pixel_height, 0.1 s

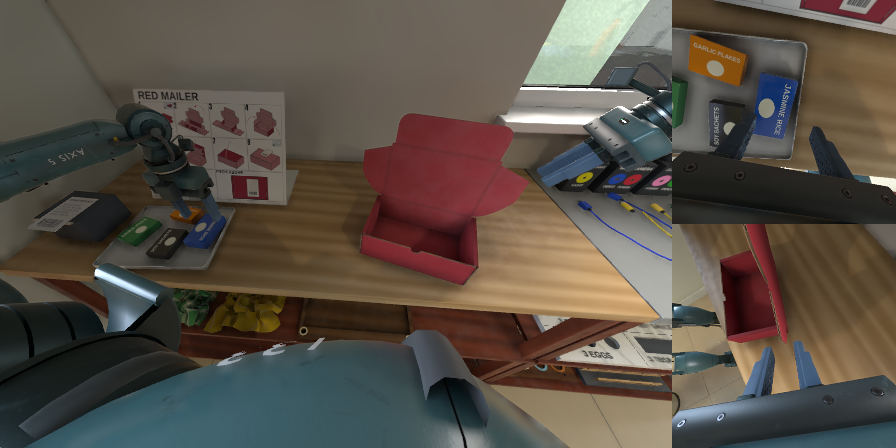R 403 238 362, -52 84 17, 37 4 93, 26. L -322 366 389, 2 100 1, 99 -2 -16, 68. Base. Head 21 46. Camera 446, 0 72 70, 100 0 0

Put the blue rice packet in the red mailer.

R549174208 L197212080499499501500
